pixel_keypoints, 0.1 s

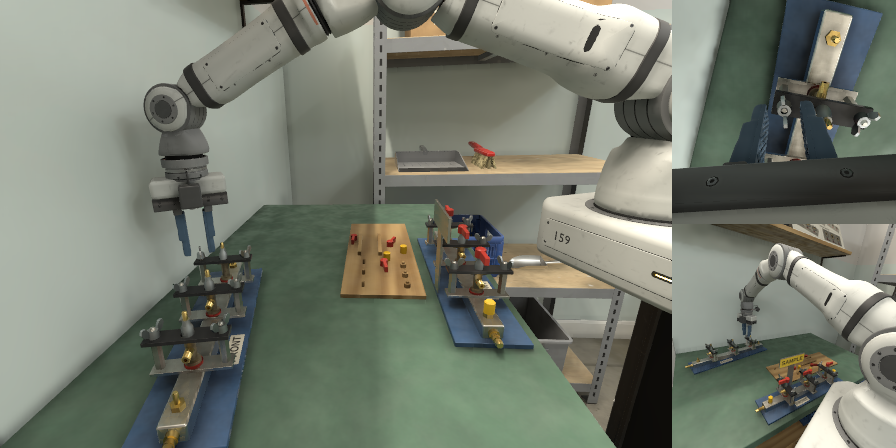R -235 38 603, 3 95 31, 92 -15 36, 27. Base. Camera 320, -3 -95 -31

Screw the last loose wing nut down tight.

R353428479343536473373532475 B500500500
